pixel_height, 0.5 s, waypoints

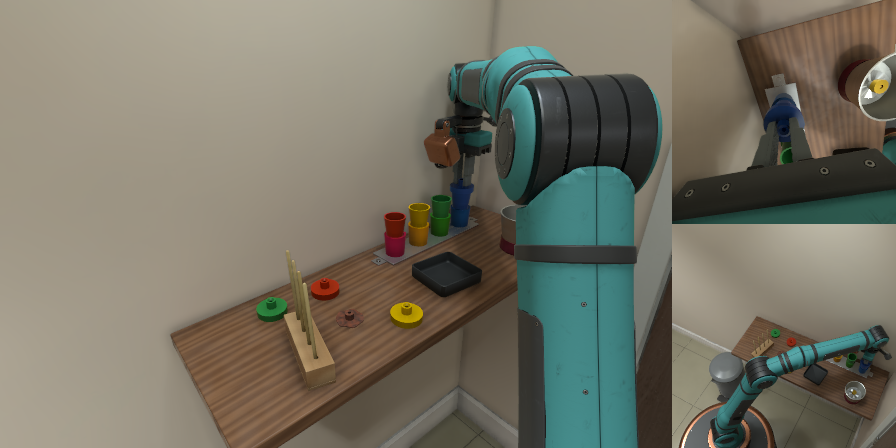R 289 333 928, 0 100 0, 59 0 -81, 17. Base. Camera 458, -2 42 91, 100 6 0

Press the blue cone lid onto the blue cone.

R461189098500500500494 B500500500
